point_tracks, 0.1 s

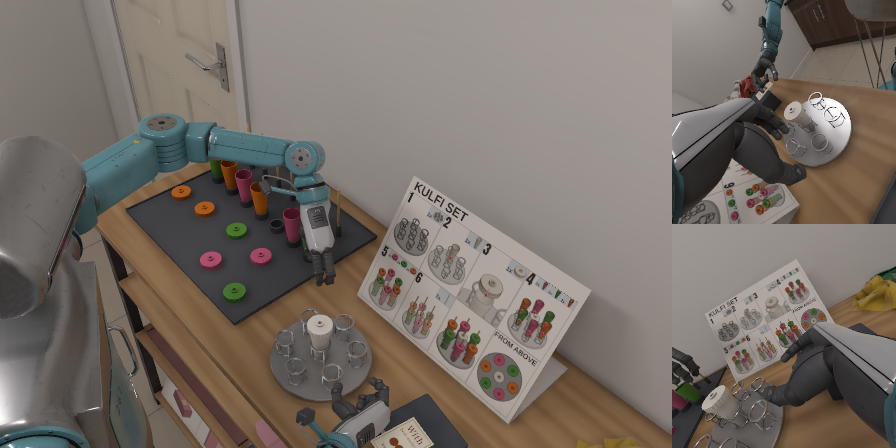R 36 281 1119, -18 -36 91, 98 -12 15, 29, tips 15 16 124, 15 77 125, 6 43 74. L -39 87 1287, 0 74 67, -33 -63 70, 55, tips 15 -11 124, 22 -82 125, 4 -82 125. Base. Camera 1083, 1 -74 -67
0: (372.1, 430.2, 1.010)
1: (341.9, 387.1, 1.116)
2: (369.6, 382.6, 1.123)
3: (0.015, 0.016, 0.124)
4: (0.015, 0.077, 0.125)
5: (0.006, 0.043, 0.074)
10: (314.6, 221.9, 1.207)
11: (309.9, 254.0, 1.314)
12: (321.6, 279.8, 1.261)
13: (0.015, -0.011, 0.124)
14: (0.022, -0.082, 0.125)
15: (0.004, -0.082, 0.125)
base: (0.000, 0.000, 0.000)

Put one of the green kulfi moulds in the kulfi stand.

0: (383.3, 443.4, 0.980)
1: (351.0, 397.8, 1.085)
2: (379.4, 393.1, 1.093)
3: (0.016, 0.017, 0.124)
5: (0.006, 0.044, 0.073)
10: (312.8, 207.2, 1.251)
11: (303.9, 240.8, 1.354)
12: (324.0, 262.2, 1.308)
13: (0.016, -0.012, 0.124)
14: (0.021, -0.082, 0.125)
